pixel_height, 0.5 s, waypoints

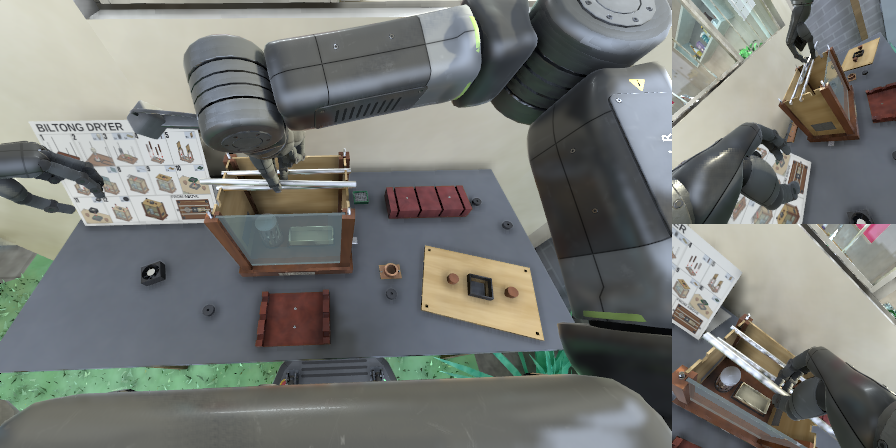R -102 315 298, 1 100 -4, -4 4 100, 7, tips 16 36 125, 24 59 125, 6 57 125, -10 42 58, -22 42 52. L -458 338 275, 16 98 12, -78 20 -59, 40, tips 15 -19 124, 24 -74 126, 6 -74 125, -10 -40 66, -22 -39 60. Base. Head -2 54. Camera 617, 0 84 55, 100 0 0

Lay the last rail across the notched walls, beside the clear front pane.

R280191271505500501493t501509497i500497500m500496498r500500500l501499501 L079197279500500500501t500501500i500500500m500500500r500500500l500500500 B500500500 E500500
